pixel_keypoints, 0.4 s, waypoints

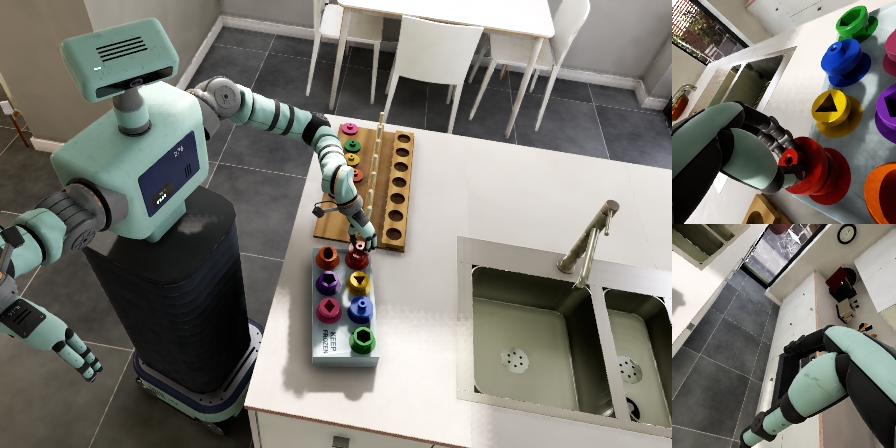R -366 174 672, -7 63 77, 89 39 -24, 81, tips 13 -10 103, 18 89 104, 3 90 105. L 63 59 1302, -7 63 77, -81 -49 33, 14, tips 13 -25 104, 20 -50 105, 5 -52 105. Base. Camera 1160, 8 -63 -77

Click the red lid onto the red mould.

R196625500203666500259716500 L528490503519531501526537505t501488496i499506498m500507497 B500500500
